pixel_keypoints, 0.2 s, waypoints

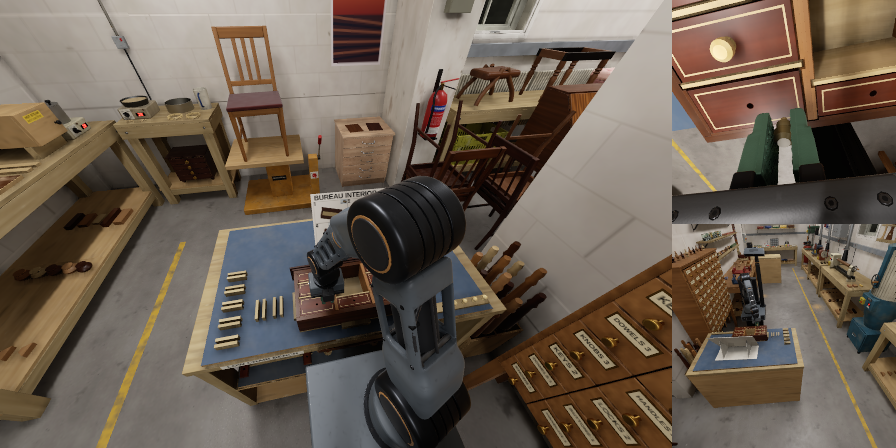R -27 223 693, 0 72 70, 98 -13 12, 15. Base. Head -11 44. Camera 1562, 0 -71 -70

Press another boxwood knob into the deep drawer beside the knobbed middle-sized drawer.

R479579515478610514485608512 B500500500 E499500
